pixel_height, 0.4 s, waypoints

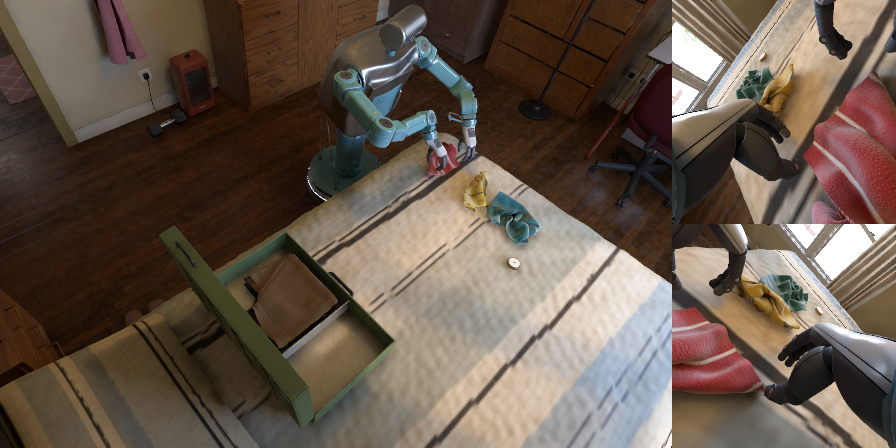R 547 1320 1396, -1 100 0, 67 0 -74, 43, tips 15 18 124, 21 76 125, 4 76 125. L 699 1333 1487, -2 100 5, -33 -5 94, 40, tips 15 -20 124, 21 -74 125, 4 -74 125. Base. Camera 1409, 6 79 61, 100 -7 0

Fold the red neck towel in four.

R431170042500500500501t500500500i500500500m500500500 L457160031500495500499t500500500i500499500m500501500 B500500500
